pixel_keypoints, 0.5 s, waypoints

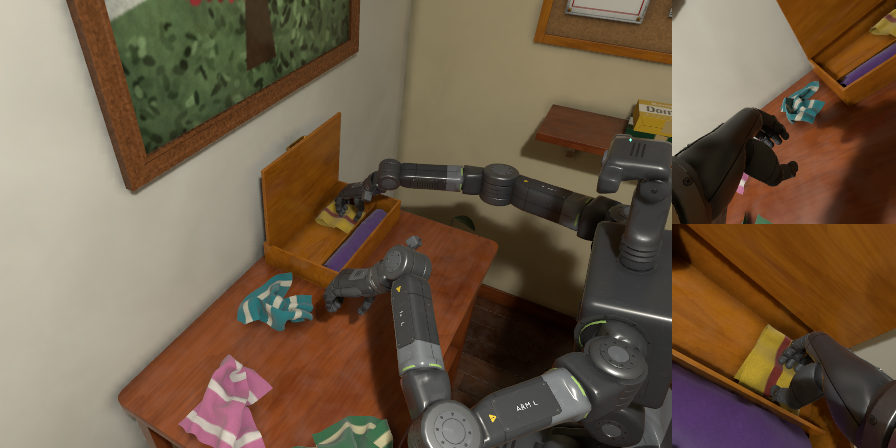R 41 -29 1568, -8 75 65, -86 -38 33, 35, tips 15 21 124, 21 72 125, 4 72 125, -13 73 122, -28 75 109. L 32 181 1094, -8 75 65, 88 36 -31, 37, tips 15 -21 124, 21 -73 125, 4 -73 125, -13 -73 122, -27 -75 109. Camera 982, 0 -78 -62

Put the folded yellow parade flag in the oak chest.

R515443503519493503504483503t500502500i500499500m500499500r500498500l501499500 L519563500524626501503612499t500500500m500500500r500500500l500500500
